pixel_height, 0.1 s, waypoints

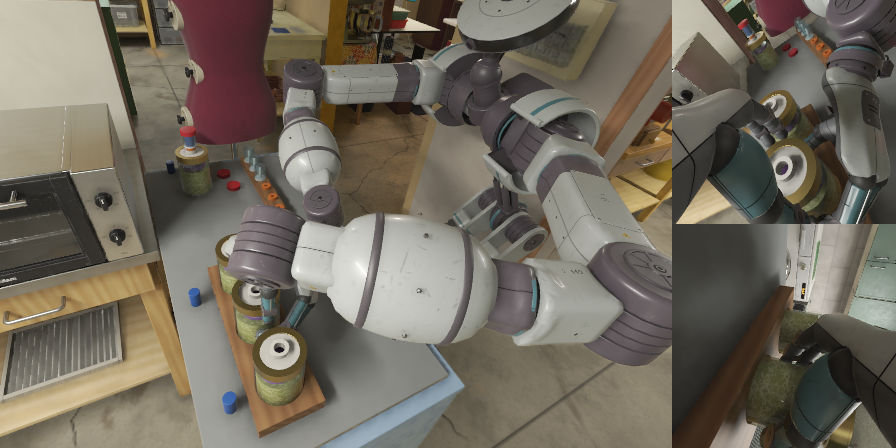R -84 596 413, -78 48 -40, 46 0 -89, 79, tips 22 8 153, 33 108 154, 9 107 154. L -90 523 412, 0 100 0, 52 0 -85, 96, tips 21 -1 153, 34 -117 155, 10 -117 155. Camera 673, 7 64 76, 99 -11 0

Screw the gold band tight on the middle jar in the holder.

R260312077499501500485t502530497i499485499m500484497 L255289150500468500504t500502500i500499500m500498500
